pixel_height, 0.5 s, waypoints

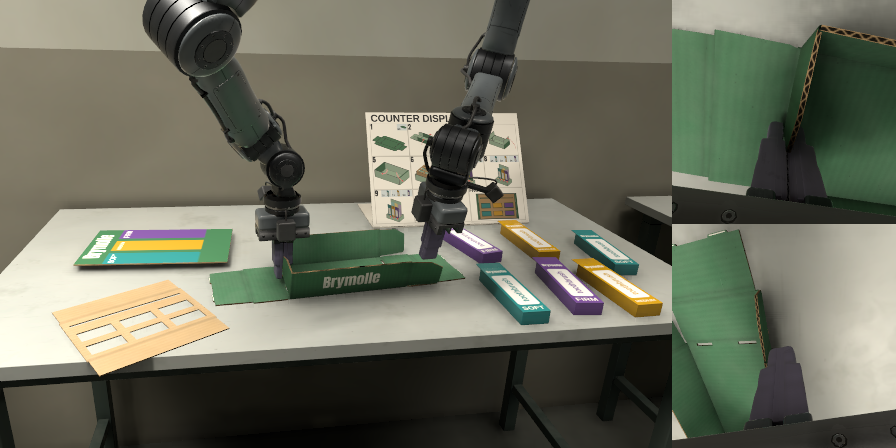R 181 385 922, -8 96 26, 29 27 -92, 0. L -90 453 969, 0 100 1, 96 0 29, 6. Base. Camera 481, 1 34 94, 100 -3 0

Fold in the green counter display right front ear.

R428250096 L282278008499500500501 B500500500
